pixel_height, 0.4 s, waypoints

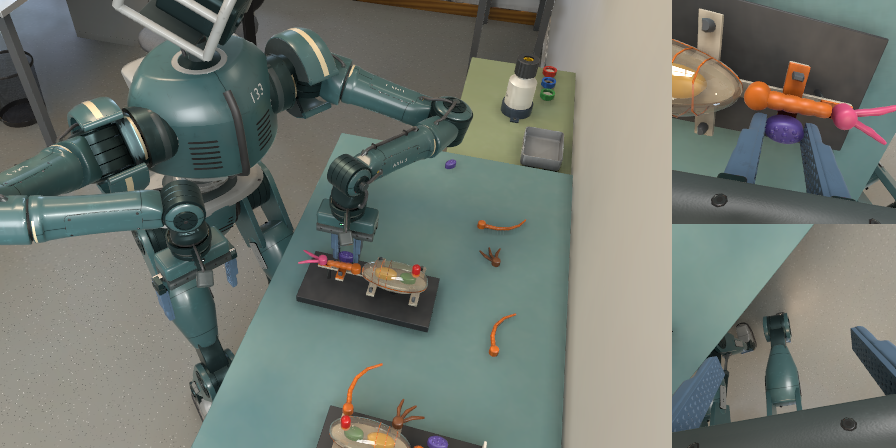R -226 846 673, -1 100 0, -79 -1 -61, 110. L 26 936 852, 0 100 1, -96 0 28, 31. Base. Camera 1014, 0 71 71, 100 -1 0

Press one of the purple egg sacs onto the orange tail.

R200294168 L346253079500500500515 B500500500
